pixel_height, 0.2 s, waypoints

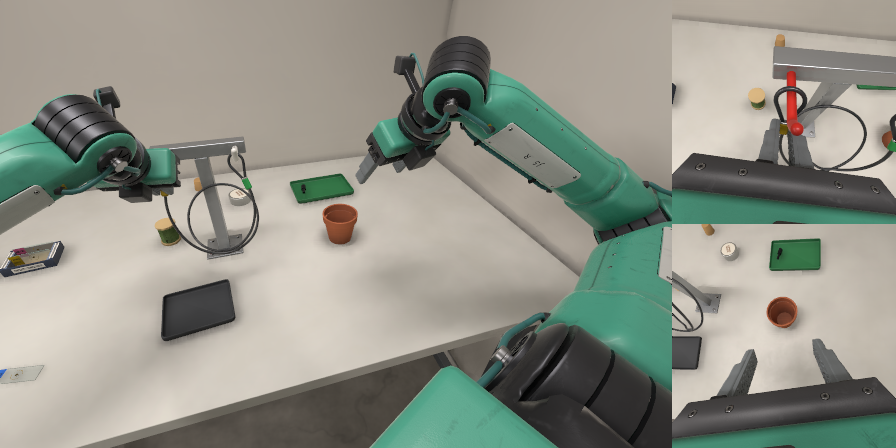R 79 263 509, -30 82 49, 86 0 51, 70. L -307 292 496, -13 72 68, 99 2 16, 12. Base. Head -42 37. Camera 501, 0 60 80, 100 0 0

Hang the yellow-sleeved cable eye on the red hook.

R380169239 L161187210500500500540
